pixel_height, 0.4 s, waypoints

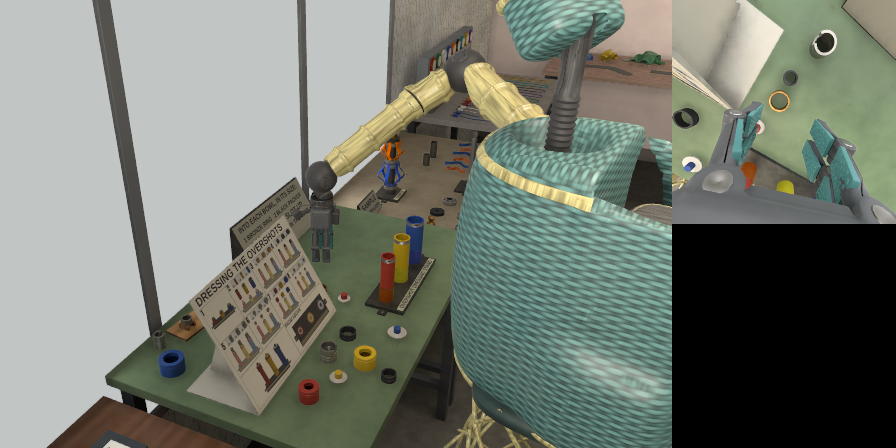R -36 924 1560, 1 100 0, 11 0 99, 63. Base. Camera 1064, 0 47 88, 100 0 0

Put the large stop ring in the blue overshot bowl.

R321274060500500501500 B500500500
